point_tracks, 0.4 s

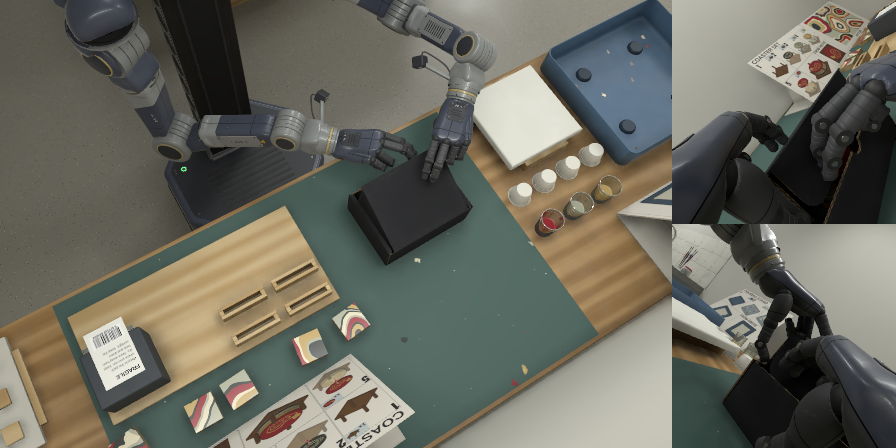R 127 -140 1279, 70 40 59, 67 -12 -73, 76, tips 15 1 124, 24 92 125, 5 92 126, -10 41 66, -21 39 59. L 200 -126 1233, -17 74 64, 24 -60 76, 75, tips 14 -3 122, 24 -93 125, 6 -92 125, -10 -40 66, -21 -39 59. Base. Camera 1211, 3 -36 -93
0: (355.8, 131.0, 1.209)
1: (377.6, 162.7, 1.314)
2: (410.8, 153.8, 1.244)
3: (0.015, 0.001, 0.124)
4: (0.024, 0.092, 0.125)
5: (0.005, 0.092, 0.126)
6: (-0.010, 0.041, 0.066)
7: (-0.021, 0.039, 0.059)
10: (448.5, 112.8, 1.156)
11: (433.9, 151.0, 1.269)
12: (428.6, 174.9, 1.197)
13: (0.014, -0.003, 0.122)
14: (0.024, -0.093, 0.125)
15: (0.006, -0.092, 0.125)
16: (-0.010, -0.040, 0.066)
17: (-0.021, -0.039, 0.059)
base: (0.000, 0.000, 0.000)

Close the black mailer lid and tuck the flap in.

0: (347.0, 126.9, 1.197)
1: (367.5, 159.1, 1.304)
2: (401.8, 150.8, 1.236)
4: (0.024, 0.093, 0.126)
5: (0.005, 0.093, 0.126)
7: (-0.021, 0.039, 0.060)
10: (446.8, 120.0, 1.153)
11: (434.5, 149.9, 1.277)
12: (425.9, 181.3, 1.205)
13: (0.014, 0.009, 0.121)
14: (0.024, -0.092, 0.126)
